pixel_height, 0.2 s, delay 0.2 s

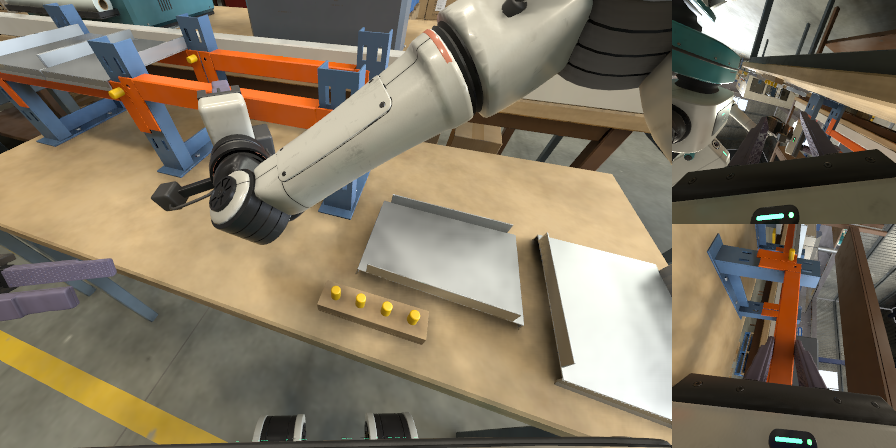R -179 178 416, -37 0 93, 0 -100 0, 36. L -314 284 151, 98 7 18, -19 49 85, 59. Base. Head -1 49. Camera 362, 0 75 66, 100 0 0

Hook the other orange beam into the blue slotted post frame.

R227104178501500500490 L083281078 E501500
